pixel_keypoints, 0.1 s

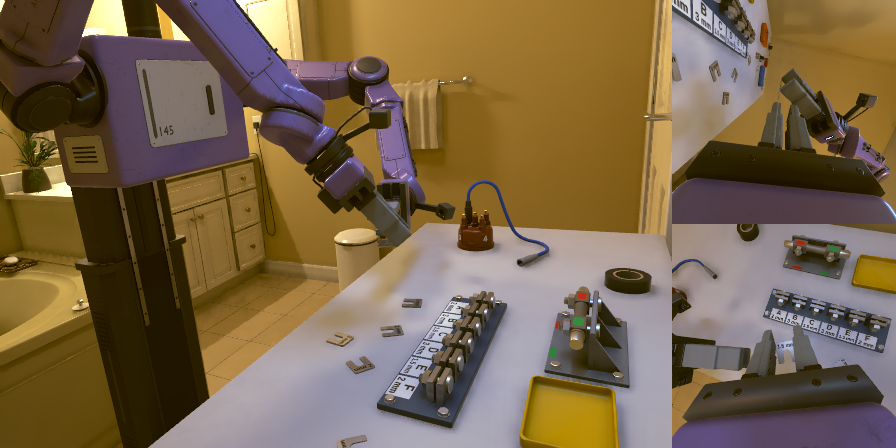R 85 9 668, 69 71 17, -4 27 -96, 27. L 77 0 737, -25 27 -93, -9 -96 -26, 11. Camera 328, -9 -96 -26

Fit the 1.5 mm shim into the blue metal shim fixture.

R505406495564498472562510483 L557477475546490471547523473
